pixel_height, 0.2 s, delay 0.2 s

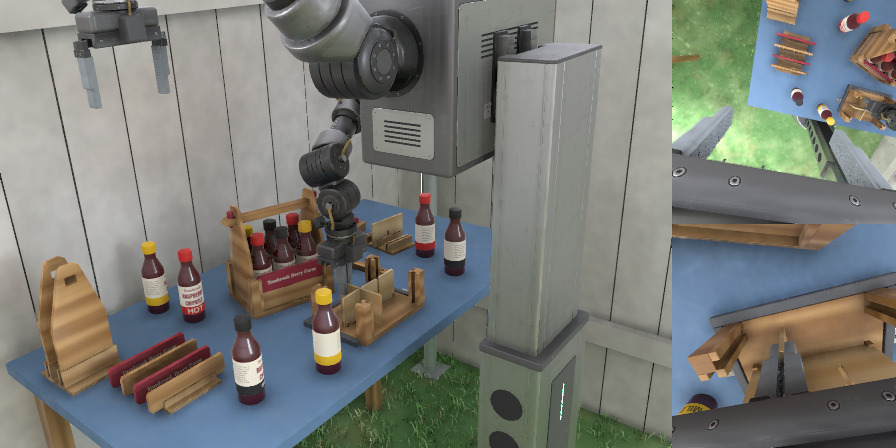R -17 672 1296, 1 100 0, 66 0 75, 4. L -324 169 1003, 0 100 0, 65 0 76, 110. Base. Camera 741, -2 37 93, 100 5 0

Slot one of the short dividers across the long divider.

R344287069500500500514 L129092573 B500500500
